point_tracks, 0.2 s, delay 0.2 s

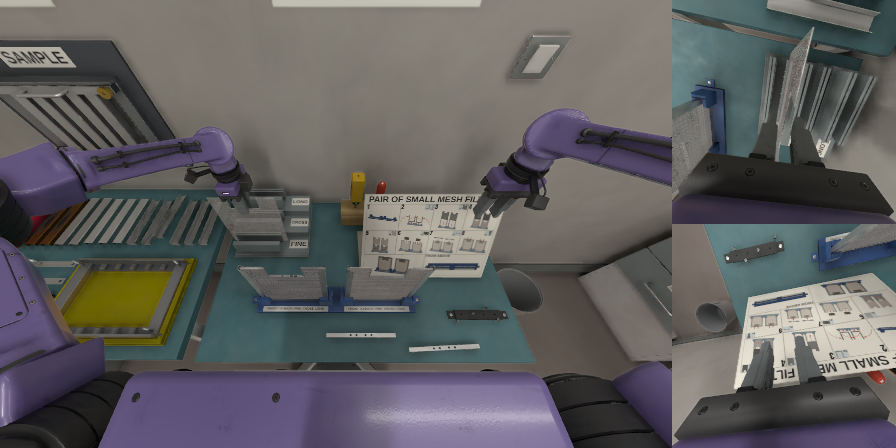R 376 -33 558, 0 57 82, -100 0 0, 31. L -273 -53 669, -1 58 82, 1 -82 58, 22. Base. Head 0 55. Camera 1449, 0 -57 -82
0: (518.0, 173.3, 0.460)
1: (496.3, 209.7, 0.558)
2: (475.6, 209.7, 0.558)
10: (228.3, 175.0, 0.571)
11: (245.4, 199.9, 0.681)
12: (242.0, 210.7, 0.657)
base: (0.000, 0.000, 0.000)
head: (0.001, 0.959)

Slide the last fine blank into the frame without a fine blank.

0: (518.1, 173.4, 0.459)
1: (496.4, 209.7, 0.558)
2: (475.7, 209.8, 0.558)
10: (229.5, 177.4, 0.578)
11: (246.3, 201.6, 0.688)
12: (243.0, 212.4, 0.664)
head: (0.000, 0.959)
